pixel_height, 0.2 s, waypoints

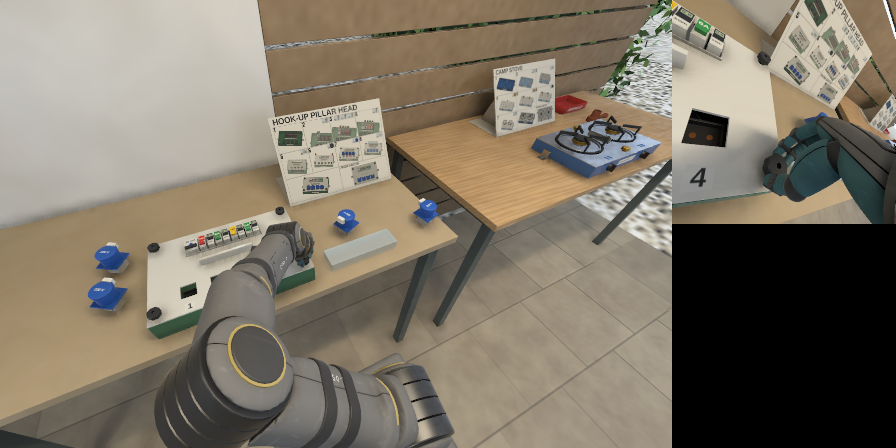R -83 586 466, -1 100 -1, 24 1 97, 19, tips 12 22 104, 20 54 105, 3 53 105. Base. Camera 665, 0 70 71, 100 0 0

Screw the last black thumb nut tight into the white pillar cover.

R303258080501542500485t503520493i497485495m500492497 B500500500
